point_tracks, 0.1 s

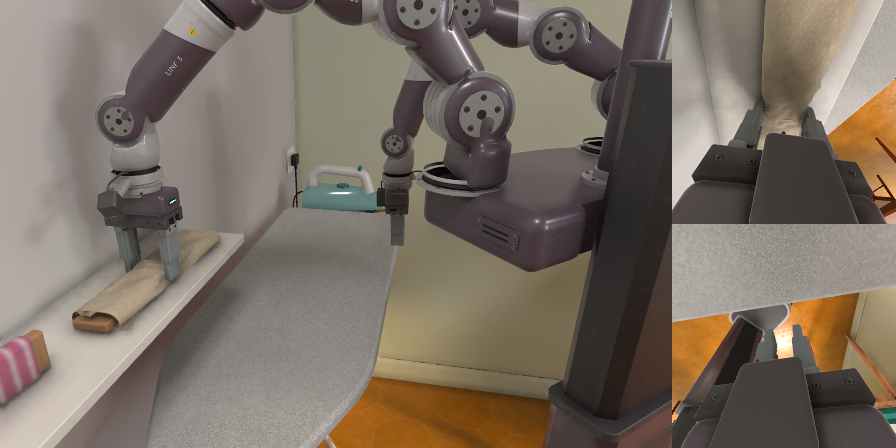R 141 30 1097, 5 93 37, 17 -37 91, 24. L -275 65 719, 1 93 37, 98 7 -19, 52. Base. Camera 1410, 0 -93 -37
0: (396.8, 185.9, 1.053)
1: (396.3, 240.0, 1.077)
2: (397.3, 232.2, 1.118)
10: (138.9, 190.1, 0.674)
11: (173.8, 268.5, 0.712)
12: (130.0, 264.4, 0.726)
base: (0.000, 0.000, 0.000)

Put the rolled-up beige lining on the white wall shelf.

0: (396.7, 185.9, 1.053)
1: (396.2, 240.0, 1.077)
2: (397.2, 232.2, 1.118)
10: (132.6, 190.9, 0.676)
11: (166.6, 269.0, 0.715)
12: (124.6, 264.9, 0.728)
